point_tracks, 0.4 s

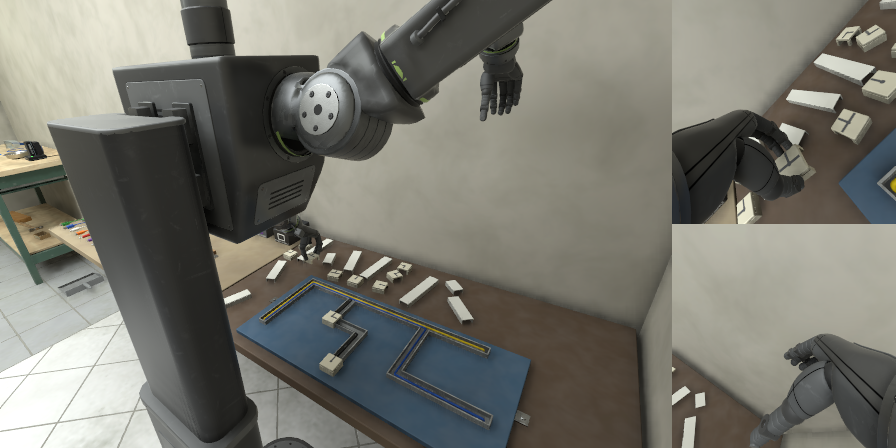R 318 -229 706, 5 91 41, 60 -36 72, 81, tips 13 -10 103, 18 89 104, 3 90 105, -11 90 102, -24 88 86. L -77 95 1077, 5 91 42, -68 34 -65, 31, tips 12 -17 104, 20 -60 105, 5 -60 105, -8 -34 50, -18 -34 45. Base. Camera 580, -5 -91 -42
0: (497.8, 46.5, 0.656)
1: (482.3, 115.1, 0.670)
2: (495.7, 108.8, 0.742)
3: (0.013, -0.010, 0.103)
4: (0.018, 0.089, 0.104)
5: (0.003, 0.090, 0.105)
6: (-0.011, 0.090, 0.102)
7: (-0.024, 0.088, 0.086)
10: (307.3, 218.5, 1.026)
11: (304.6, 256.5, 1.061)
12: (316.3, 250.2, 1.093)
13: (0.012, -0.017, 0.104)
14: (0.020, -0.060, 0.105)
15: (0.005, -0.060, 0.105)
16: (-0.008, -0.034, 0.050)
17: (-0.018, -0.034, 0.045)
base: (0.000, 0.000, 0.000)

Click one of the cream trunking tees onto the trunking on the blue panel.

0: (497.9, 46.5, 0.656)
1: (482.4, 115.1, 0.670)
2: (495.7, 108.8, 0.742)
10: (314.7, 222.1, 0.989)
11: (311.8, 258.8, 1.037)
12: (323.5, 257.2, 1.042)
13: (0.014, -0.039, 0.099)
14: (0.019, -0.047, 0.102)
15: (0.004, -0.050, 0.102)
16: (-0.008, -0.035, 0.048)
17: (-0.018, -0.035, 0.043)
